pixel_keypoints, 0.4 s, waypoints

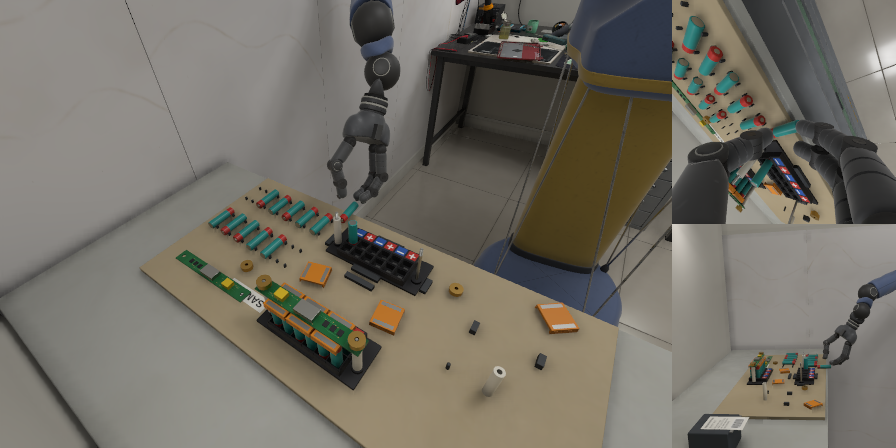R 38 -75 775, -23 95 20, 88 11 46, 27, tips 0 -25 177, 15 25 178, -15 24 178. Base. Camera 529, -5 -74 -67

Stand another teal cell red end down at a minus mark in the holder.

R536380561509443528529456509t500499500i500500500m500501500 B500500500
